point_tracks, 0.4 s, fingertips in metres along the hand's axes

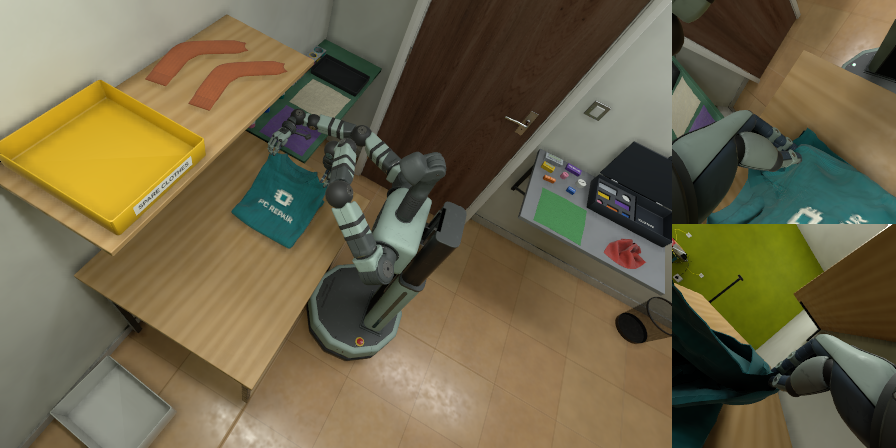R -263 -302 1642, -48 84 25, -24 15 -96, 0, tips 11 31 105, 16 42 105, 2 42 106, -11 38 102. L -42 -166 1607, -44 77 46, -36 32 -88, 0, tips 13 -29 106, 17 -42 105, 6 -41 107, -10 -39 103. Base. Camera 1429, 20 -51 -83
0: (286.0, 126.8, 1.612)
1: (274.2, 152.2, 1.652)
2: (272.4, 152.1, 1.633)
3 thumb: (0.011, 0.031, 0.105)
4 index: (0.016, 0.042, 0.105)
5 middle: (0.002, 0.042, 0.106)
6 ring: (-0.011, 0.038, 0.102)
10: (337.7, 159.0, 1.551)
11: (324.1, 183.9, 1.598)
12: (325.9, 182.8, 1.616)
13 thumb: (0.013, -0.029, 0.106)
14 index: (0.017, -0.042, 0.105)
15 middle: (0.006, -0.041, 0.107)
16 ring: (-0.010, -0.039, 0.103)
base: (0.000, 0.000, 0.000)

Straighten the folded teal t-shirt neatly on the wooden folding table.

0: (286.7, 130.1, 1.641)
1: (275.0, 154.9, 1.681)
2: (273.1, 154.8, 1.662)
3 thumb: (0.015, 0.055, 0.094)
4 index: (0.016, 0.028, 0.099)
5 middle: (0.004, 0.034, 0.102)
10: (338.0, 161.7, 1.576)
11: (324.4, 185.7, 1.626)
12: (326.3, 184.5, 1.643)
13 thumb: (0.015, -0.057, 0.094)
14 index: (0.016, -0.027, 0.099)
15 middle: (0.004, -0.032, 0.102)
16 ring: (-0.010, -0.039, 0.102)
